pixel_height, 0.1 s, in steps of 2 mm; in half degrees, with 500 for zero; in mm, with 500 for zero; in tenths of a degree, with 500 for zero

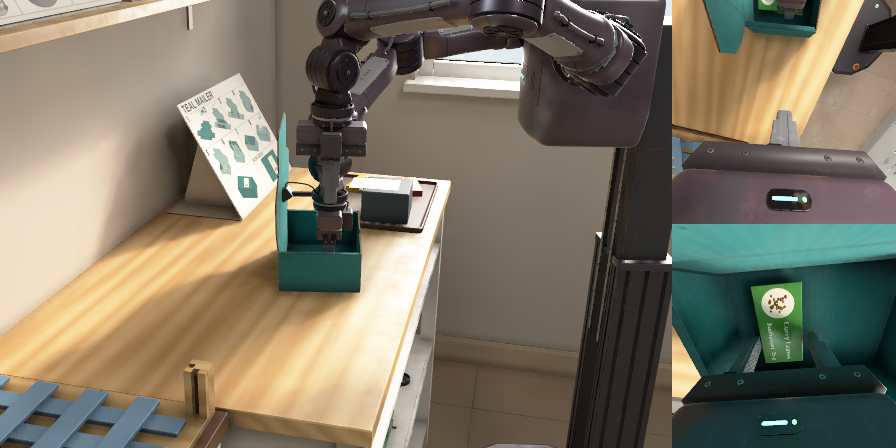R -2 648 1459, 0 100 0, -1 0 100, 68. L -1 431 1249, 0 100 0, 100 0 -1, 0. Base. Camera 1534, 1 36 93, 100 -2 0

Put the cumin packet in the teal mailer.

R328258448 L329193552499504500501 B500500500
